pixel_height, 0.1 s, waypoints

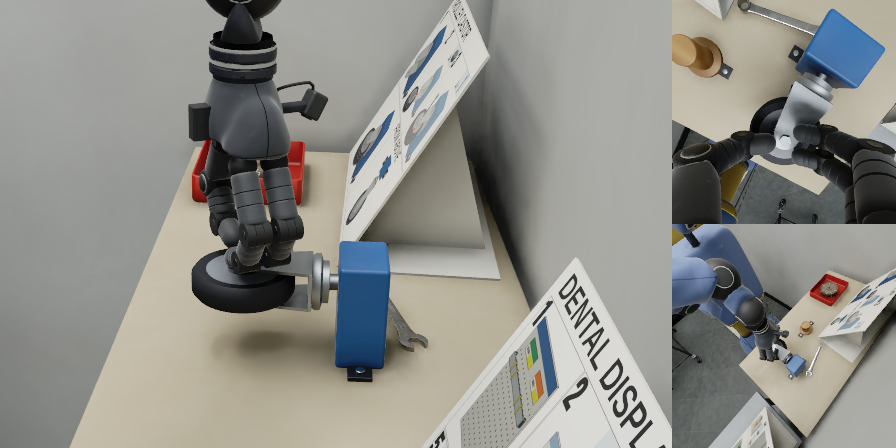R -73 392 843, 0 100 0, 47 0 -88, 18, tips 0 -21 159, 15 19 160, -15 20 160. Base. Camera 494, 2 39 92, 100 -4 0

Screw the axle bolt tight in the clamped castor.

R242255100500462500501t500499500i500500500m500500500 B500500500
